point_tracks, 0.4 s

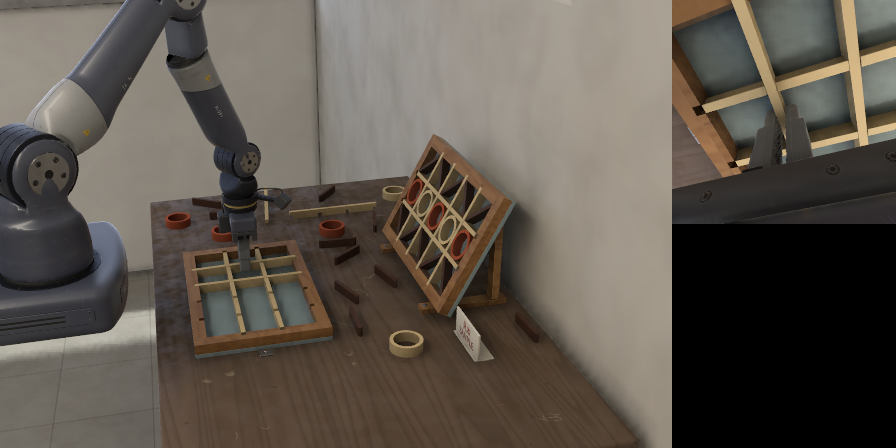R -181 78 1631, 2 91 41, 21 40 -89, 7. Base. Camera 755, -2 -91 -41
0: (239.8, 206.9, 1.582)
1: (242.9, 259.3, 1.644)
2: (244.4, 265.4, 1.619)
base: (0.000, 0.000, 0.000)

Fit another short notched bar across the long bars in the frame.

0: (239.5, 210.9, 1.585)
1: (242.9, 264.1, 1.643)
2: (244.2, 268.5, 1.625)
